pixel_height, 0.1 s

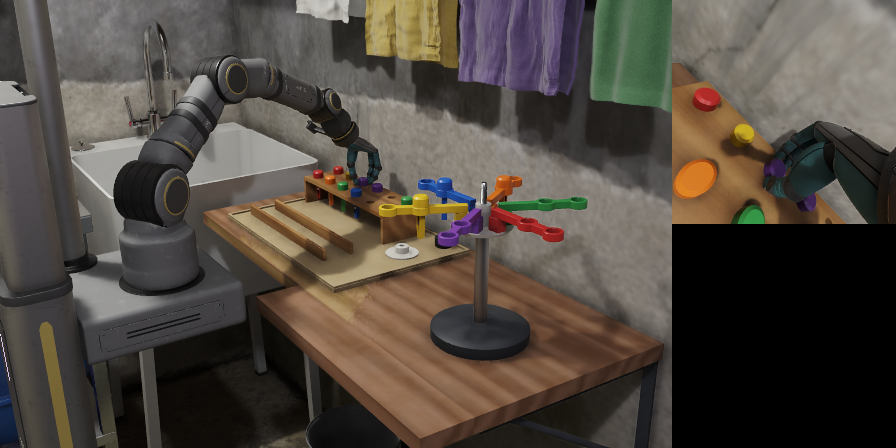R 46 543 1781, 0 100 0, 87 0 50, 20, tips 13 19 104, 18 54 106, 3 50 106. Base. Camera 632, -1 34 94, 100 3 0

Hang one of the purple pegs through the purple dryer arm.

R363178090500500500483t501518497i500487497m501498498 B500500500
